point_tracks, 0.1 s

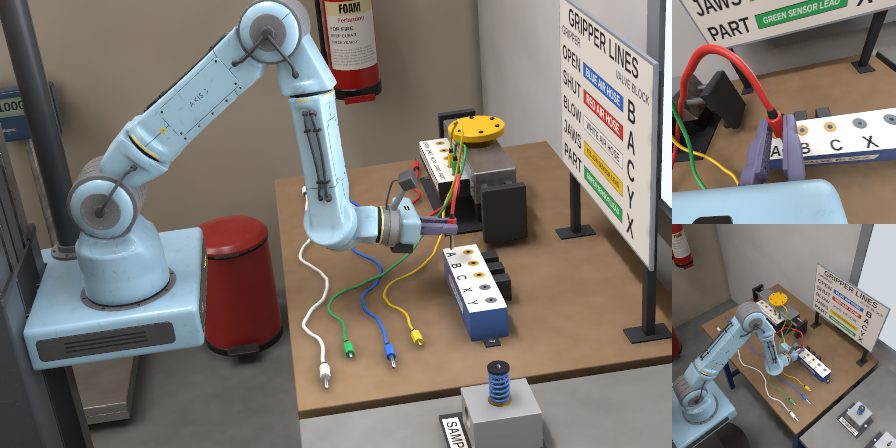R 187 7 1683, 99 4 14, 12 41 -91, 13. Camera 870, -11 -90 -43
0: (376.9, 224.2, 1.666)
1: (445.8, 222.9, 1.698)
2: (450.1, 231.1, 1.668)

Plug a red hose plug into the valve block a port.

0: (377.9, 225.0, 1.672)
1: (448.0, 224.2, 1.695)
2: (450.4, 229.5, 1.677)
